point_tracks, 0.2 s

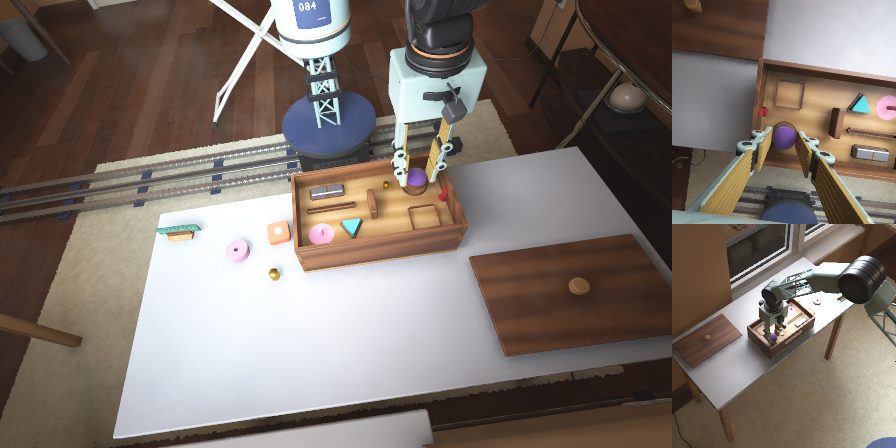R 166 -108 650, 10 53 84, -99 15 2, 46. Camera 1363, -10 -53 -84
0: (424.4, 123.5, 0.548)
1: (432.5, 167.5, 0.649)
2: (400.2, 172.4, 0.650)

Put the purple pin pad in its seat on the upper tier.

0: (423.4, 124.9, 0.551)
1: (430.0, 168.7, 0.651)
2: (401.4, 173.1, 0.653)
